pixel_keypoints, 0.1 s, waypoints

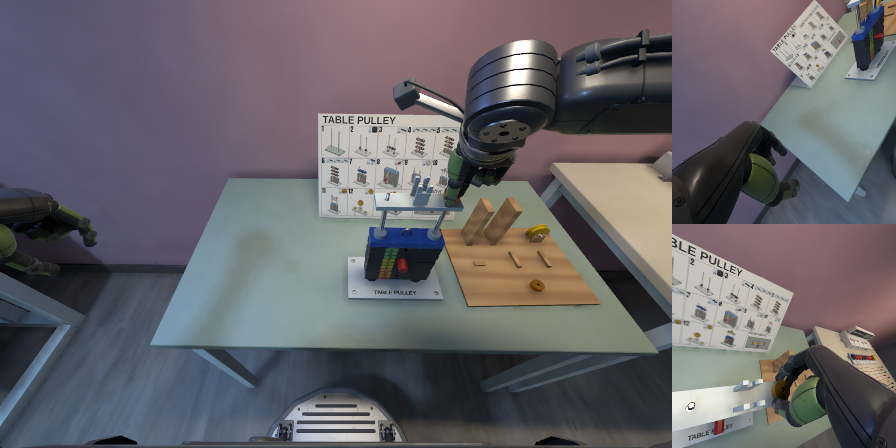R 201 -52 430, -1 67 75, 59 -60 54, 20, tips 13 29 124, 24 64 125, 6 63 125, -10 40 61, -21 40 55. L -395 43 371, 1 66 75, -43 68 -59, 23, tips 15 -20 125, 15 -74 125, 6 -43 74, -10 -40 66, -21 -39 60. Base. Head 0 49. Camera 583, 0 -66 -75

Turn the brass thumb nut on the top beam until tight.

R645352500609458508620446493t500499500i499502500m500501500r500500500l500499501 L150449503217560497251524505t500500500i500500500m500500500r500500499l500500500 B500500500 E501499
